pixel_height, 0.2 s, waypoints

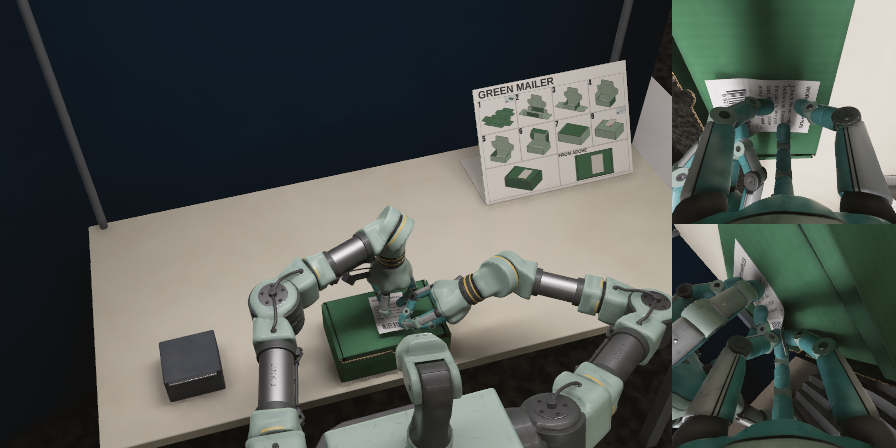R 90 1308 1015, -81 59 -2, 32 40 -86, 0, tips 0 -7 146, 4 4 147, -6 1 145. L 58 1311 1069, 0 100 4, -70 -3 72, 28, tips 0 22 147, 19 -11 145, -19 -12 146. Base. Camera 1409, -3 70 71, 100 4 0

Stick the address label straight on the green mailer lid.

R405321101500500501536t500526482i469480469m530486473 L388304090500500501502t500501500i501498503m499501501 B500500500
